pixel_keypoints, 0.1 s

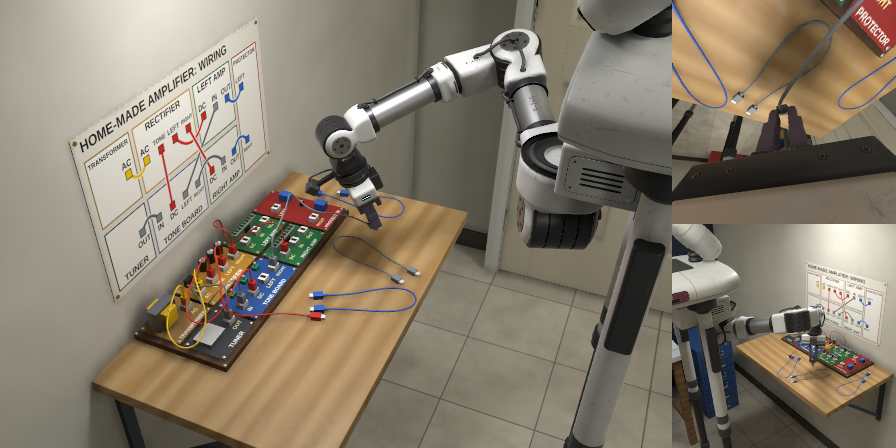R 78 -8 1463, 35 69 63, -30 -56 77, 13. Base. Camera 959, -3 -80 -59

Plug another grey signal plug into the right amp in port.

R512410498523484501518477494
